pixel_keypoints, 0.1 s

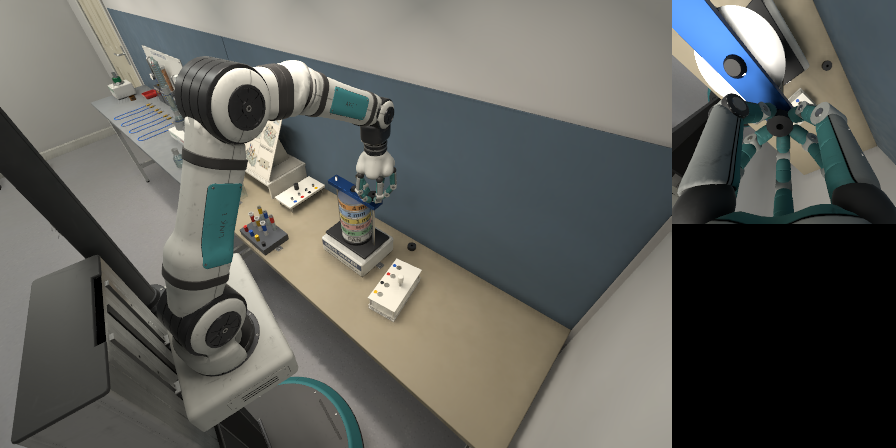R 114 -82 920, 9 72 69, 69 45 -56, 23, tips 0 -29 145, 20 -6 146, 8 12 144, -9 12 144, -21 -6 146. Base. Camera 1696, -9 -72 -69

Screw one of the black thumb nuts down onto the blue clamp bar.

R537403500536453497539461502t500511495i478500488m496496497r504493496l523499487 B500500500
